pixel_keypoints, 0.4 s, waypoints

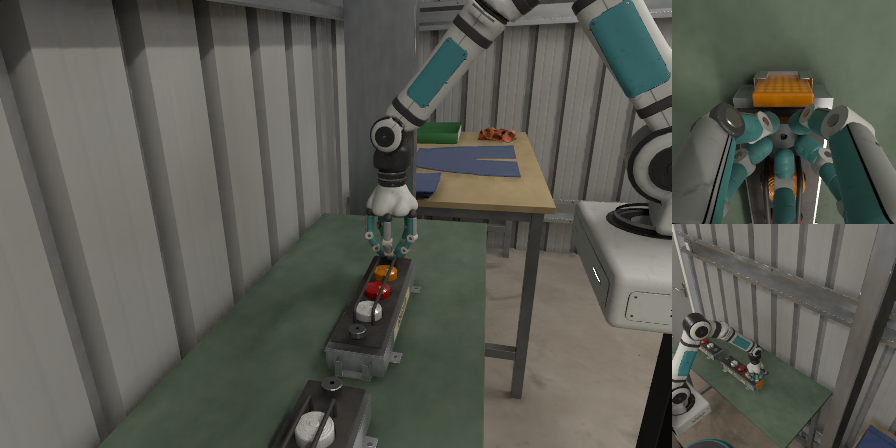R 122 56 1000, 4 94 35, 32 32 -89, 21, tips 0 -20 147, 19 -6 147, 10 14 148, -10 14 147, -18 -6 147. Base. Camera 490, -4 -93 -35

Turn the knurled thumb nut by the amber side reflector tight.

R555460502553536493557541511t500509496i487504494m494493494r506492495l511503494 B500500500
